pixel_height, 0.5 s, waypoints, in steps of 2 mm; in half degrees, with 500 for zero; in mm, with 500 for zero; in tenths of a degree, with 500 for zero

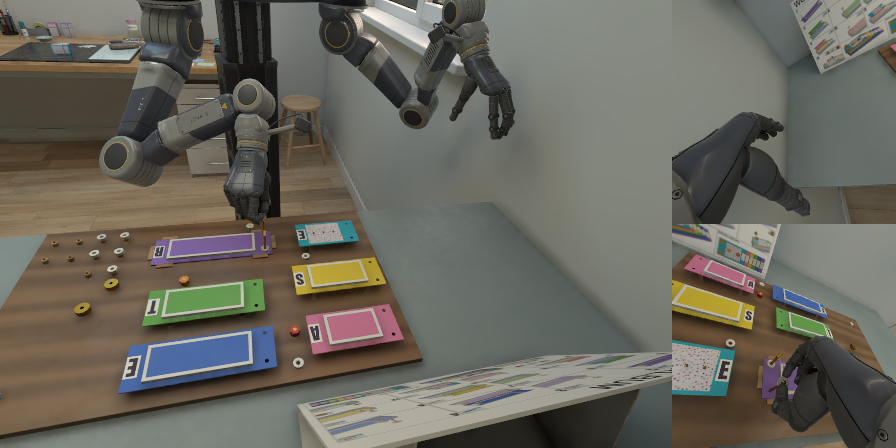R -120 448 574, 13 99 -3, -17 0 -99, 3, tips 18 33 107, 18 59 108, 7 44 68, -10 41 61, -22 40 55. L 332 279 746, 3 100 -3, -56 4 83, 96, tips 15 12 123, 21 -106 124, 4 -106 125, -13 -107 122, -28 -104 102. Base. Camera 1311, 5 62 79, 100 -8 0

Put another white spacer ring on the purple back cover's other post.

R261223423500500500498t500501499i500497499m500500501r500500500l500500500 L473123516t500500500 B500500500
